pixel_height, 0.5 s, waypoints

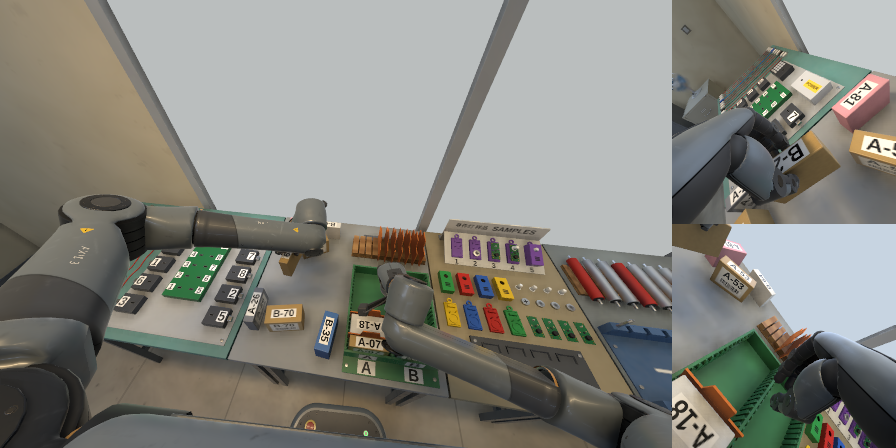R 145 581 294, 18 98 4, -7 -3 100, 13, tips 17 32 124, 25 62 125, 6 62 125, -13 41 63. L -147 581 431, 4 100 -1, 96 -5 -28, 25, tips 16 -26 123, 25 -67 125, 6 -67 125, -14 -43 56. Base. Camera 742, 0 73 69, 100 0 0

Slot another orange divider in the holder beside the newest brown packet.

R403257186504440485499t500500500i500500500m500499499r500499504 L328258196495552491485t501488497i499507498m500507498r500500500 B500500500
